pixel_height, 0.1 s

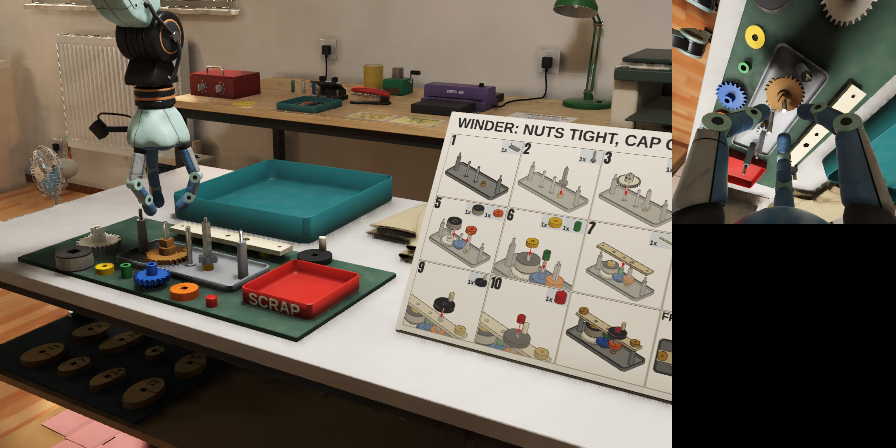R -271 352 1194, 0 100 -1, 54 0 84, 37, tips 0 -27 147, 23 13 147, -23 13 147. Base. Camera 460, 0 31 95, 100 1 0

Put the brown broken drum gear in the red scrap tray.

R163205102500500500499t500500500i500500500m500500500
